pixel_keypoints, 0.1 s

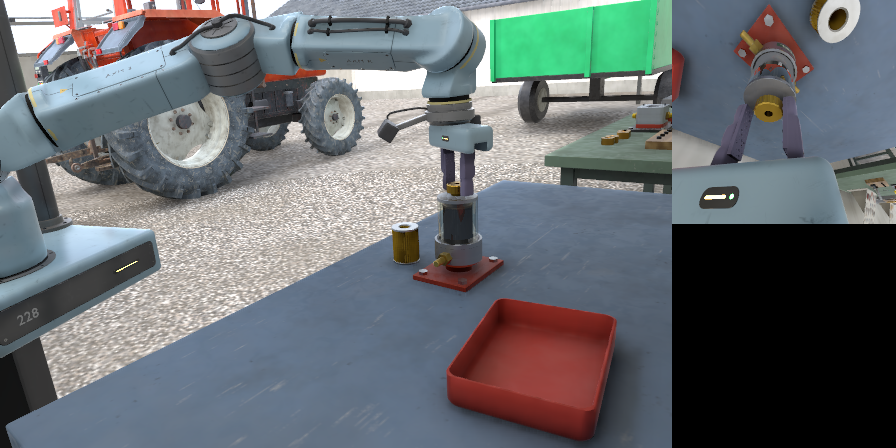R 171 -63 770, 9 95 29, -32 -25 91, 37. Base. Camera 324, -9 -95 -30

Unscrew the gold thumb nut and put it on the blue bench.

R616313500620442499615430502 B500500500
